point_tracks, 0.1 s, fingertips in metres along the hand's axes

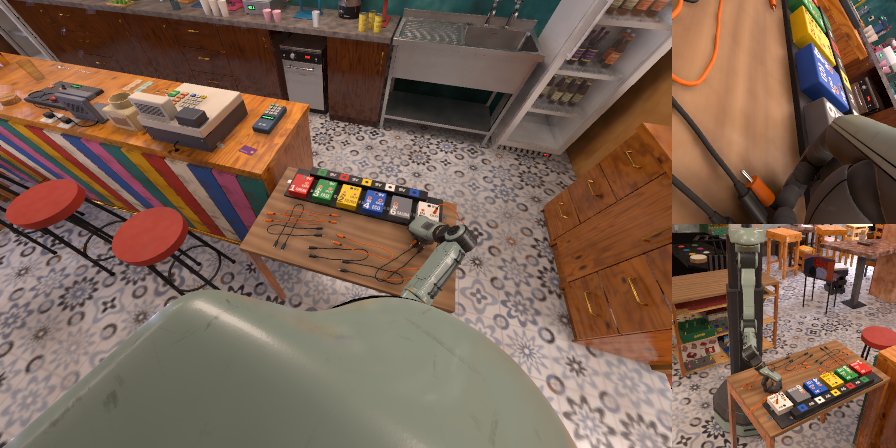R 345 57 937, 26 34 90, -63 -65 43, 0, tips 22 47 129, 25 63 132, 8 53 77, -14 50 69. Base. Head 38 57. Camera 817, 0 -55 -83
0: (419.8, 227.4, 0.829)
1: (419.5, 238.3, 0.933)
2: (415.7, 235.0, 0.941)
3 thumb: (0.022, 0.047, 0.129)
4 index: (0.025, 0.063, 0.132)
5 middle: (0.008, 0.053, 0.077)
6 ring: (-0.014, 0.050, 0.069)
base: (0.000, 0.000, 0.000)
head: (0.655, 0.988)

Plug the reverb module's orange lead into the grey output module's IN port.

0: (418.7, 227.0, 0.826)
1: (418.5, 237.9, 0.930)
2: (414.7, 234.7, 0.939)
3 thumb: (0.023, 0.054, 0.126)
4 index: (0.026, 0.057, 0.128)
5 middle: (0.008, 0.054, 0.076)
6 ring: (-0.014, 0.051, 0.068)
head: (0.653, 0.988)
